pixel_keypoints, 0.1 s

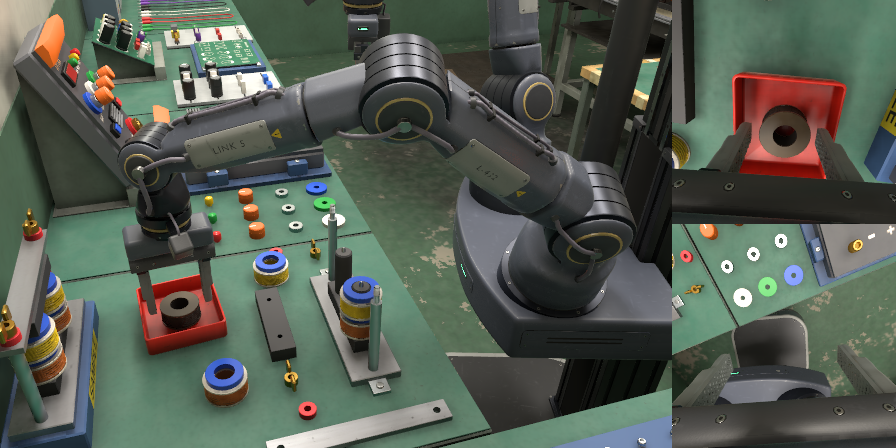R 44 -245 1054, 0 84 55, 2 -55 84, 110. L -222 104 865, 0 84 54, -93 20 -31, 66. Base. Camera 604, 0 -84 -55

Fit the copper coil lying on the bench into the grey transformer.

R525181500524308500524269500 L337502458317622462381601461 B500500500
